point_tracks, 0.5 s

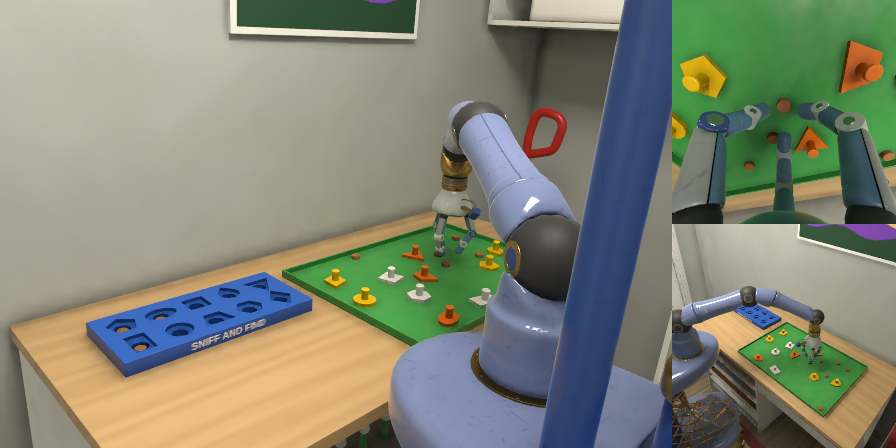R 271 57 1419, -4 94 33, -99 -8 11, 35, tips 0 -26 147, 22 13 147, -22 13 147. Base. Camera 553, 5 -95 -32
0: (451.7, 199.1, 1.379)
1: (458.1, 247.4, 1.416)
2: (435.0, 245.5, 1.422)
3: (0.000, -0.026, 0.147)
4: (0.022, 0.013, 0.147)
5: (-0.022, 0.013, 0.147)
base: (0.000, 0.000, 0.000)

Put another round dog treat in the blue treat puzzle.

0: (450.4, 212.3, 1.389)
1: (456.8, 259.9, 1.425)
2: (433.8, 258.0, 1.432)
